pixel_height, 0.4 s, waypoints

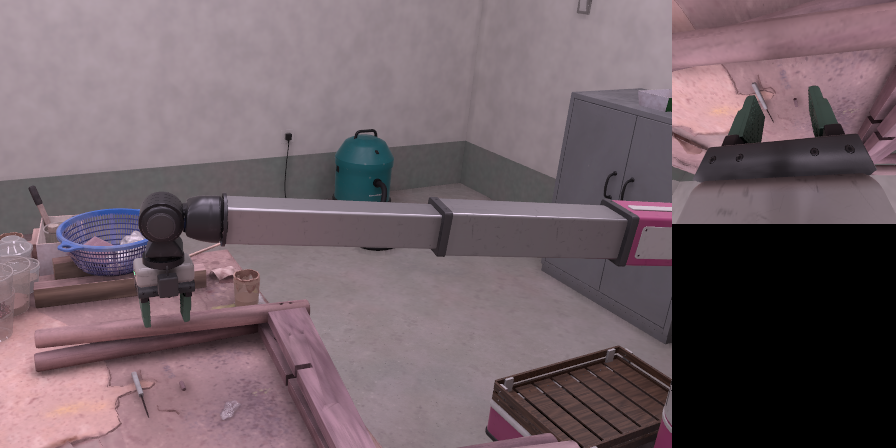R -271 602 1037, -1 100 1, 92 1 39, 56. Camera 707, 2 37 93, 100 -5 0

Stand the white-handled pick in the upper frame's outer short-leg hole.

R136352055500493499500
